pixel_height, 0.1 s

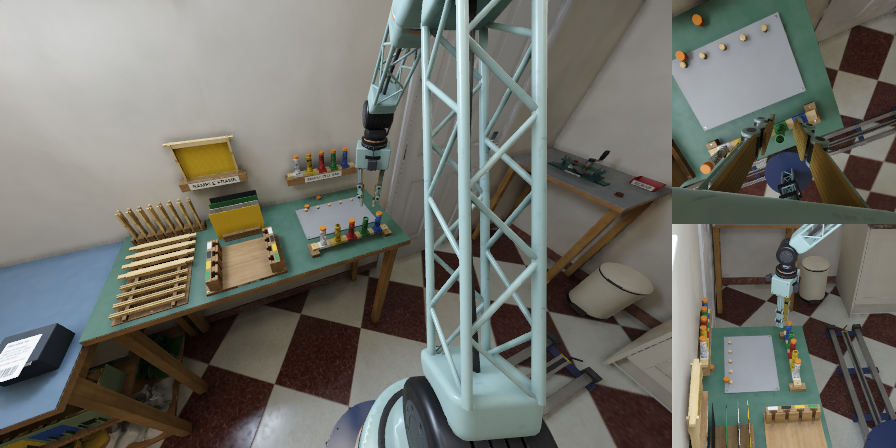R 135 545 783, 1 100 1, 99 0 -14, 39. Camera 711, 0 66 76, 100 0 0

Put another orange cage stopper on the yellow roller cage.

R353198151503500500503
